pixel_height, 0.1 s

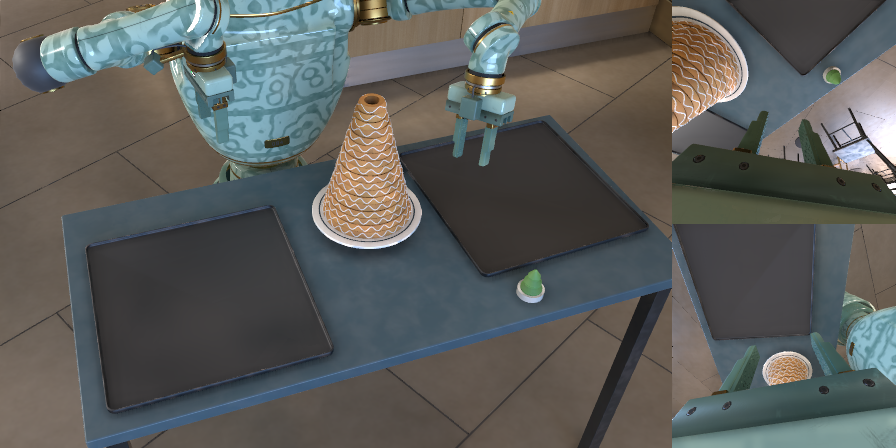R -211 759 1076, -1 100 1, -48 -1 88, 72. L 249 830 1084, -8 96 -28, 78 -11 -62, 43. Base. Camera 1084, 0 68 73, 100 0 0

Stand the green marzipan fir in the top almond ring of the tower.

R212122326 L486171225493483504500 B500500500
